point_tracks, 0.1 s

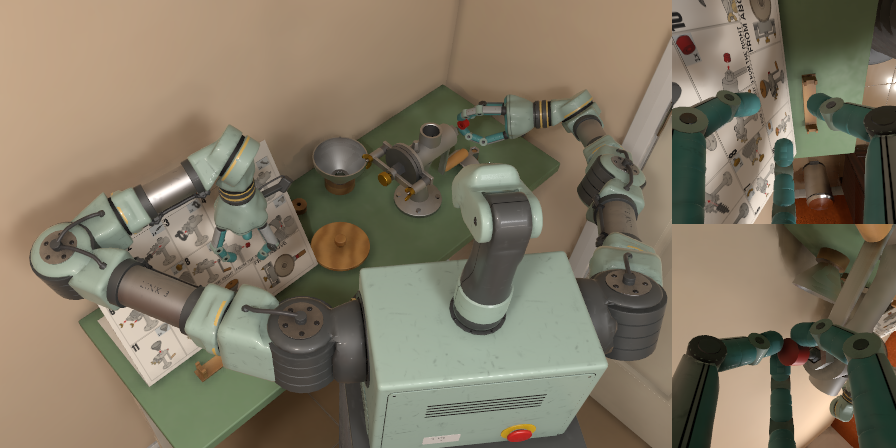R 281 -226 1536, -95 4 30, -18 73 -66, 11, tips 0 -9 142, 16 6 144, -14 4 144. L -160 42 1259, 0 62 78, 90 33 -27, 45, tips 0 30 146, 26 -15 147, -26 -15 147. Base. Camera 1227, 0 -62 -79
0: (518.9, 115.2, 1.500)
1: (463.0, 115.7, 1.546)
2: (462.2, 124.6, 1.526)
3: (0.000, -0.009, 0.142)
4: (0.016, 0.006, 0.144)
5: (-0.014, 0.004, 0.144)
10: (238.6, 203.4, 1.165)
11: (261.6, 252.6, 1.250)
12: (230.5, 240.3, 1.268)
13: (0.000, 0.030, 0.146)
14: (0.026, -0.015, 0.147)
15: (-0.026, -0.015, 0.147)
base: (0.000, 0.000, 0.000)

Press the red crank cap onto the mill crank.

0: (517.7, 117.2, 1.497)
1: (461.7, 118.2, 1.541)
2: (461.0, 123.8, 1.528)
3: (0.000, -0.003, 0.139)
4: (-0.009, -0.001, 0.129)
5: (0.012, -0.002, 0.128)
10: (238.7, 203.4, 1.165)
11: (261.7, 252.5, 1.250)
12: (230.5, 240.2, 1.268)
14: (0.027, -0.016, 0.147)
15: (-0.026, -0.016, 0.147)
